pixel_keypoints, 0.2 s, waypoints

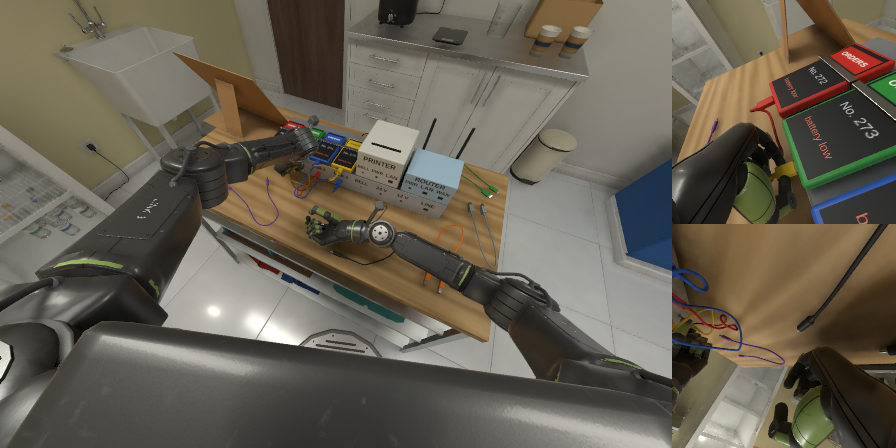R -84 -29 630, -87 -48 -10, -35 47 81, 10, tips 17 29 106, 18 64 108, 6 43 74, -10 40 66, -21 39 60. L -149 -192 811, 15 34 93, 93 28 -25, 3, tips 17 -34 106, 18 -58 108, 7 -45 63, -10 -43 56, -22 -42 51. Base. Head 7 57. Camera 603, 0 -55 -84

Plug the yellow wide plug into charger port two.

R506513501472478496468488507t500500500i500500500m500500500r500500500l500500500 L445391496459423498455422495t504480488i504520487m500500500r500500500l500500500 B500500500
